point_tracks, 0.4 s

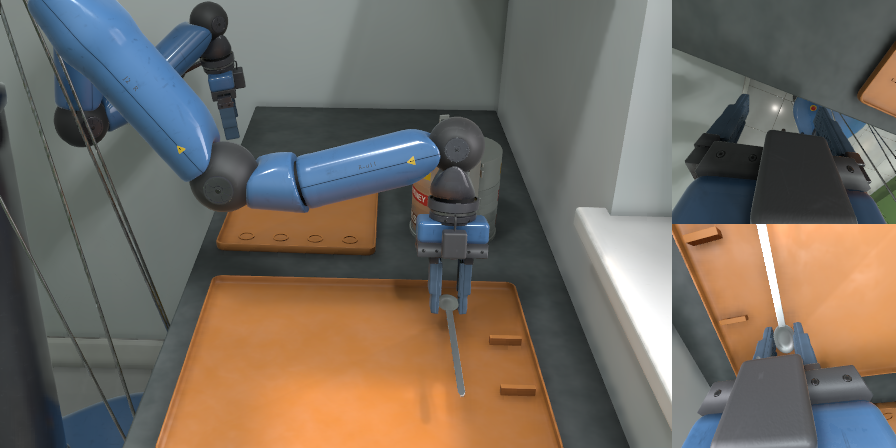R 158 111 1158, -1 97 26, -100 -2 4, 28. L -222 -215 1748, 13 83 54, 13 53 -84, 94. Base. Camera 1494, 0 -89 -45
0: (451.5, 219.1, 1.126)
1: (464.3, 302.2, 1.157)
2: (430.3, 301.3, 1.159)
10: (218.7, 68.8, 1.683)
11: (231.0, 133.3, 1.700)
12: (229.5, 110.3, 1.796)
base: (0.000, 0.000, 0.000)

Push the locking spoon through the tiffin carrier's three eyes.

0: (451.5, 219.0, 1.126)
1: (454.5, 301.9, 1.157)
2: (440.2, 301.5, 1.158)
base: (-0.009, -0.043, 0.000)
